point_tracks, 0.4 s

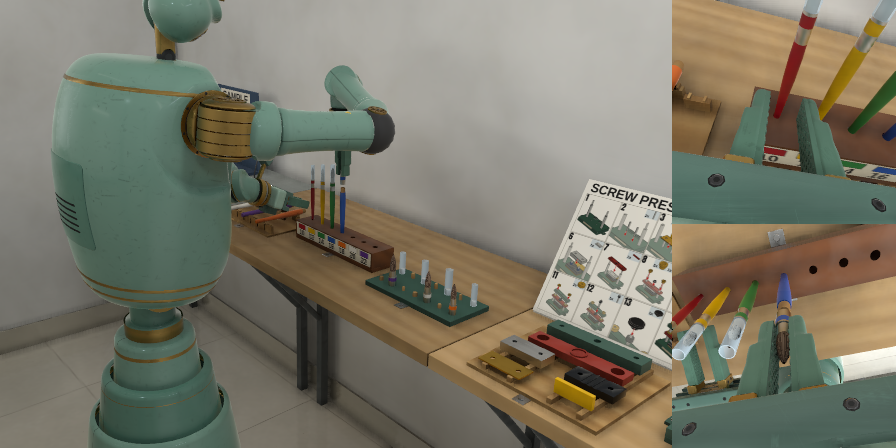R 17 -132 1696, -1 94 33, 62 26 -74, 10. L -92 -56 1804, 73 17 66, 62 26 -74, 23. Base. Camera 647, 1 -94 -33
0: (342.4, 121.1, 1.657)
1: (338.0, 168.2, 1.707)
2: (345.7, 170.6, 1.685)
10: (263.3, 192.8, 1.724)
11: (304.6, 203.7, 1.788)
12: (295.1, 199.8, 1.819)
base: (0.000, 0.000, 0.000)

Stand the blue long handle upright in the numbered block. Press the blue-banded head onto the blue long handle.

0: (342.5, 121.2, 1.656)
1: (339.3, 168.7, 1.703)
2: (344.5, 170.4, 1.688)
10: (255.2, 188.4, 1.755)
11: (296.0, 199.3, 1.820)
12: (286.8, 195.5, 1.851)
